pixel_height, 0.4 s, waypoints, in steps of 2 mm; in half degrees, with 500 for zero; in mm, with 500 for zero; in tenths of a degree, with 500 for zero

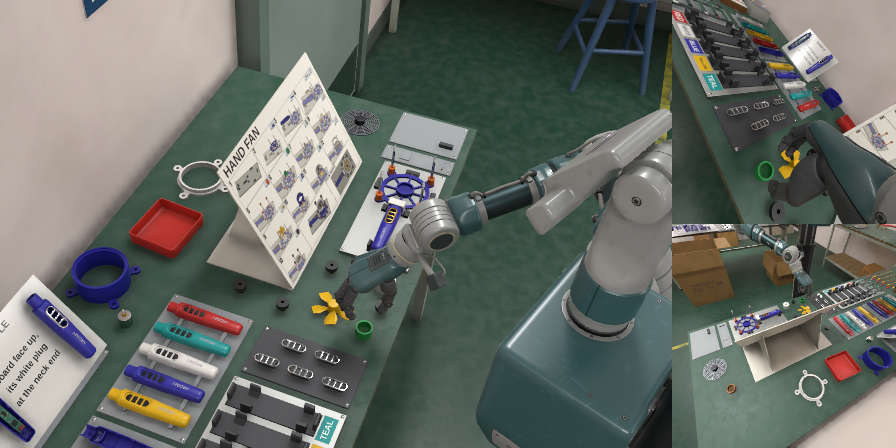R 115 1139 886, 0 100 -1, -99 0 -16, 43, tips 15 18 125, 24 76 125, 6 76 125, -10 40 66, -21 39 60. Base. Camera 1963, 4 72 69, 100 -5 0

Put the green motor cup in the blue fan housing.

R364326385500500500499t500500500i500500500m500500500r500500500l499500500 B500500500
